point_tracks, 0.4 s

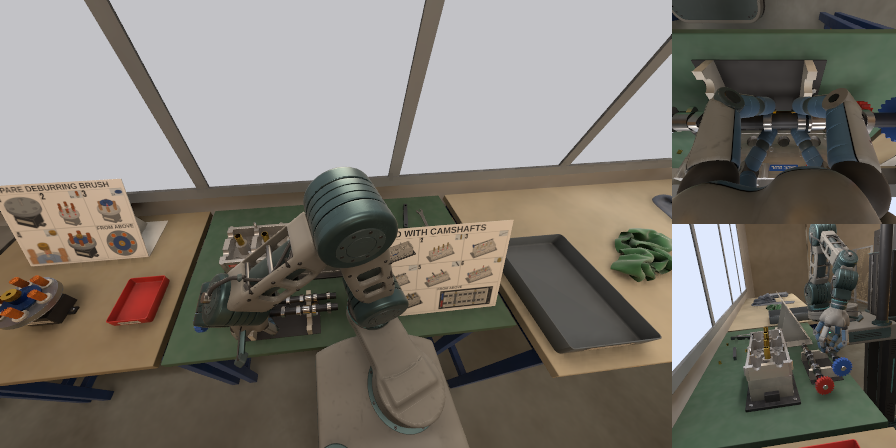R -209 251 625, -3 43 90, -77 -58 25, 37, tips 0 -29 154, 28 0 156, 0 27 155, -27 0 155. Base. Head -6 49. Camera 744, 0 -66 -75
0: (245.8, 309.6, 0.517)
1: (267.1, 320.0, 0.618)
2: (253.0, 306.0, 0.632)
3: (0.000, -0.029, 0.154)
4: (0.028, 0.000, 0.156)
5: (0.000, 0.027, 0.155)
6: (-0.027, 0.000, 0.155)
base: (0.000, 0.000, 0.000)
head: (-0.101, 0.850)

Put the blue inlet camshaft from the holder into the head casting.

0: (243.5, 269.8, 0.520)
1: (263.2, 283.8, 0.624)
2: (252.8, 274.1, 0.634)
3: (0.000, -0.007, 0.143)
4: (-0.009, 0.000, 0.133)
5: (0.000, -0.008, 0.133)
6: (0.008, 0.000, 0.133)
head: (-0.104, 0.850)
